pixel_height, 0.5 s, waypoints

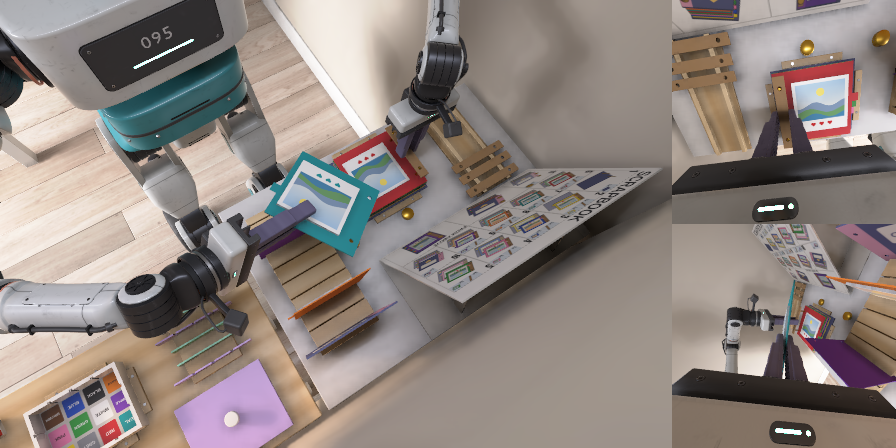R -24 613 233, 70 36 62, -27 93 -24, 5. L 186 789 452, 0 100 -1, -85 0 -52, 19. Base. Camera 859, 4 94 33, 100 -4 0

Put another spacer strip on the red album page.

R304211246500500500495 L404152046501500500515 B499500500
